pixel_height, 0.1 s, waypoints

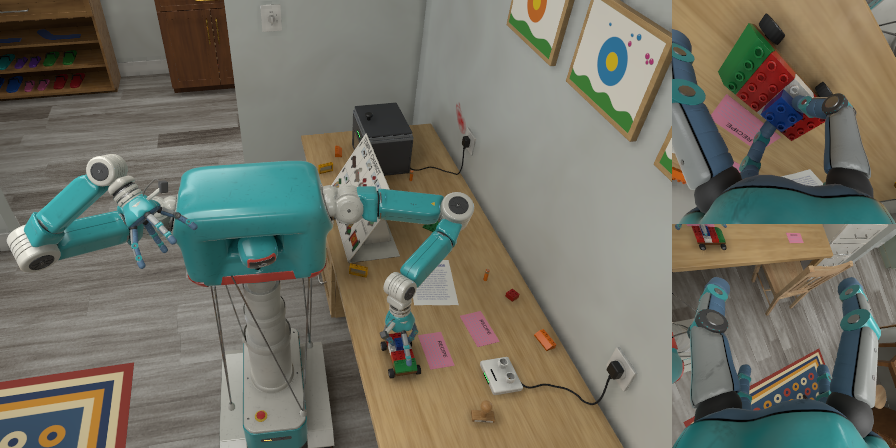R -380 879 912, 61 67 -44, -69 16 -71, 126, tips 0 -73 123, 72 0 123, 0 72 123, -72 0 123. L 201 1343 986, 8 99 -11, -98 6 -18, 28, tips 0 21 122, 95 0 109, 0 -21 122, -97 0 107. Base. Camera 1412, 1 67 75, 100 -1 0

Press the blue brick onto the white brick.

R167243534500500500500 L399340069500502500512t500509500i502500498m500491500r500500500 B500500500
